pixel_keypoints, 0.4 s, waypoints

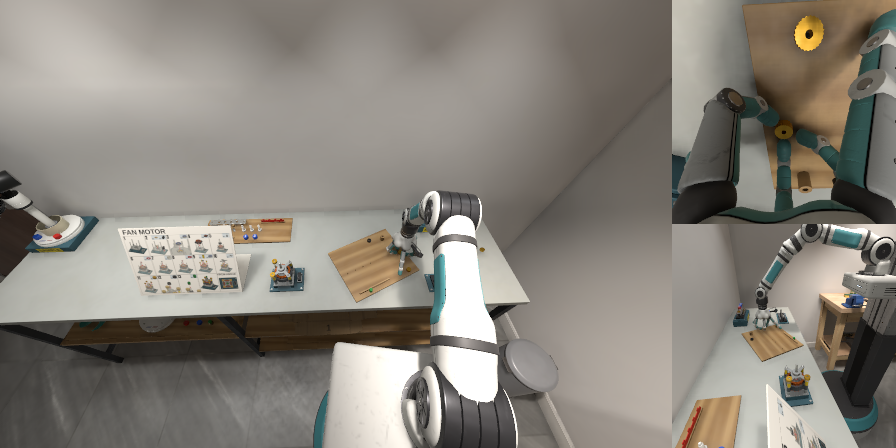R 303 137 1124, 0 65 76, -87 -37 32, 30, tips 0 -23 132, 112 -36 130, 13 19 132, -14 19 132, -113 -37 129. Base. Camera 1808, 0 -65 -76

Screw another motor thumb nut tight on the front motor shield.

R568520501566545504559539500t500505500i501500499m497496500r503496500l500500500 B500500500
